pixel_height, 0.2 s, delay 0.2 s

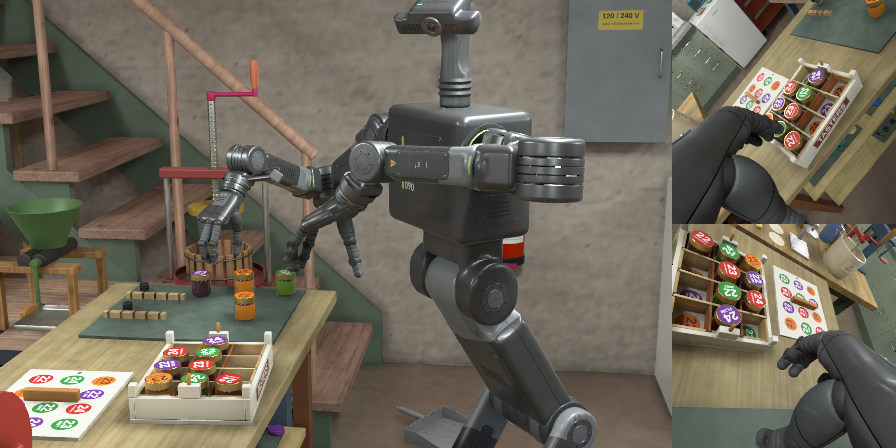R -257 535 1985, -1 100 0, -56 -1 -83, 64, tips 15 7 125, 24 86 125, 6 86 125, -10 41 65, -22 40 59. L -22 448 1565, 0 100 0, 87 0 -49, 96, tips 15 12 123, 21 -106 124, 4 -106 125, -13 -107 122, -28 -104 102. Base. Camera 740, 0 23 97, 100 2 0

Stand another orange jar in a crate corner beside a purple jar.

R240260158500473500499t500500500i500500500m500500500r500499500l500499501 L328266292500500500500 B500500500
